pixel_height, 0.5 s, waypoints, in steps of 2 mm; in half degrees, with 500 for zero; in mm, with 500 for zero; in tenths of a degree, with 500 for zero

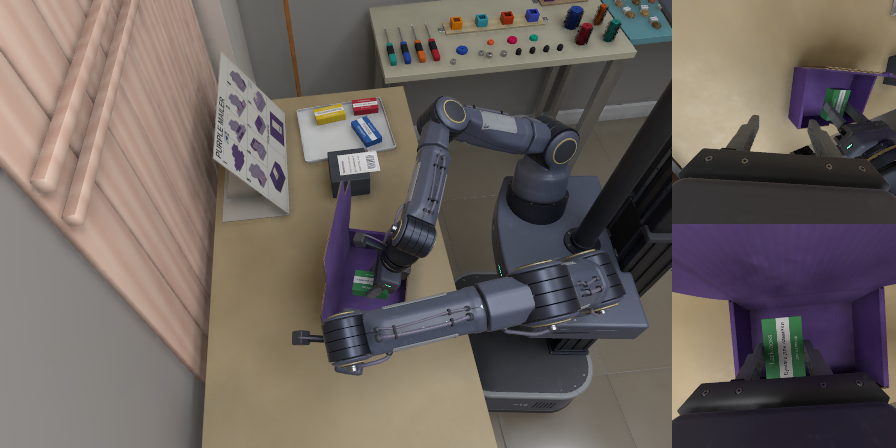R 33 1016 537, -35 94 6, 17 0 99, 53. L -9 928 358, 6 94 34, 16 -34 93, 70. Base. Camera 1928, -4 82 57, 100 5 0

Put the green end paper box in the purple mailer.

R371292427500500500495 L355342500 B500500500
